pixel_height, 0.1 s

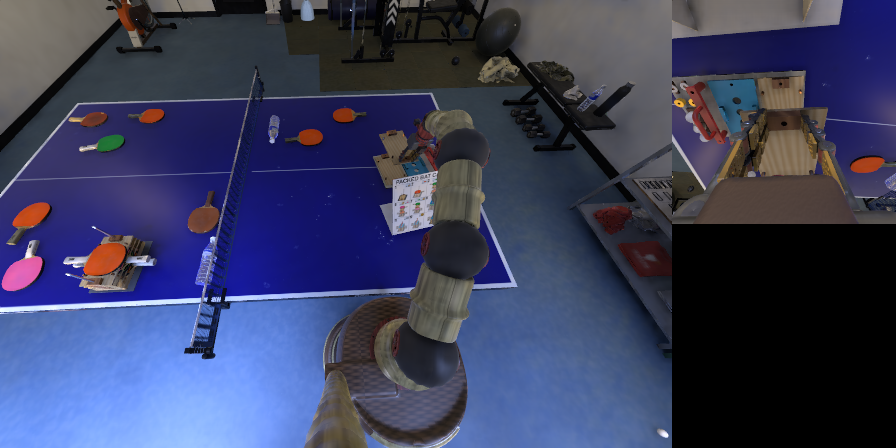R 353 810 835, -6 95 31, -98 1 -21, 49. Base. Head -3 60. Camera 1038, 0 87 49, 100 0 0

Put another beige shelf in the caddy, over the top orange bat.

R408150273500498500491
